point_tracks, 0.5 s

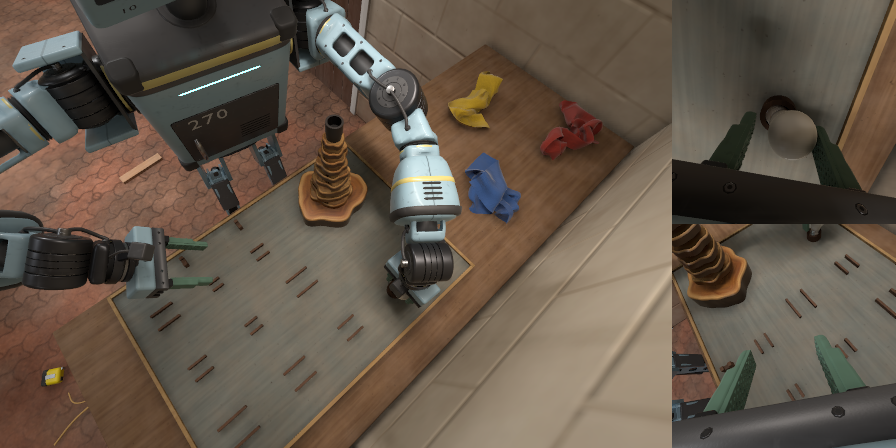R -256 75 602, 65 11 75, 29 88 -38, 62. L 153 152 744, -4 41 91, 61 73 -30, 57. Base. Camera 794, 4 -41 -91
0: (129.4, 261.0, 0.511)
1: (198.3, 243.0, 0.617)
2: (203.7, 282.7, 0.586)
10: (413.0, 274.1, 0.634)
11: (410.7, 300.2, 0.732)
12: (388.9, 274.5, 0.755)
base: (0.000, 0.000, 0.000)

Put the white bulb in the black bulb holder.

0: (129.5, 261.2, 0.512)
1: (198.4, 243.2, 0.618)
2: (203.8, 282.8, 0.587)
10: (411.0, 272.2, 0.637)
11: (408.9, 298.3, 0.735)
12: (387.3, 272.8, 0.758)
